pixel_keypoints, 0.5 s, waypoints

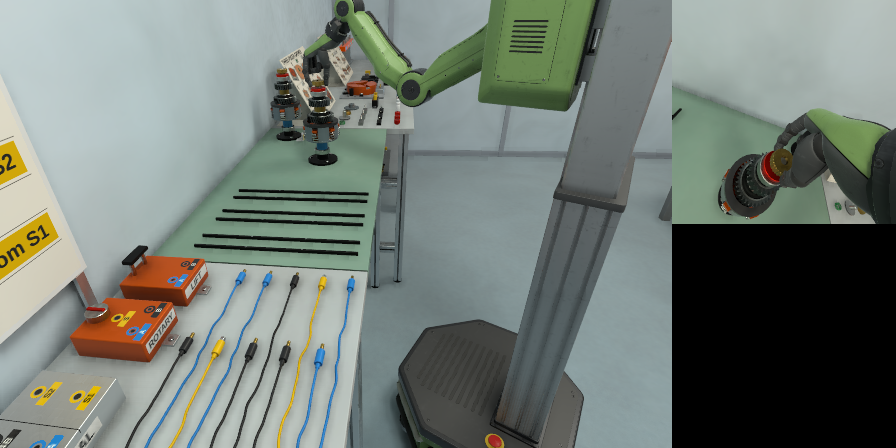R -56 -435 1222, 4 86 51, -89 -20 40, 13, tips 1 27 125, 28 65 126, 6 45 70, -10 42 62. Base. Camera 1303, -4 -86 -51

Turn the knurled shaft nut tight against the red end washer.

R478223500485287502477287499t515501499i487499499m500500499r500500500 B500500500
